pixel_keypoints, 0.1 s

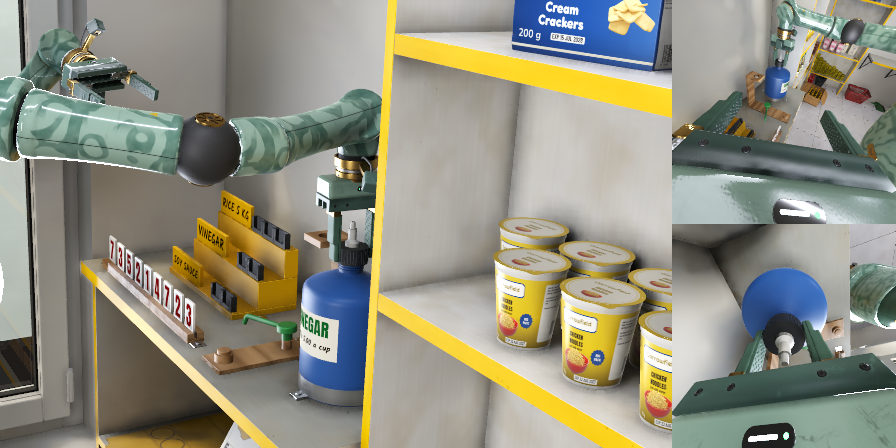R 25 42 1571, -4 96 29, -89 9 -44, 50. L -380 -229 1827, 72 47 -51, -66 23 -72, 110. Base. Camera 1539, 5 -96 -28

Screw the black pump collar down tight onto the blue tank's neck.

R519430501541541495489542505 L252271500 B500500500
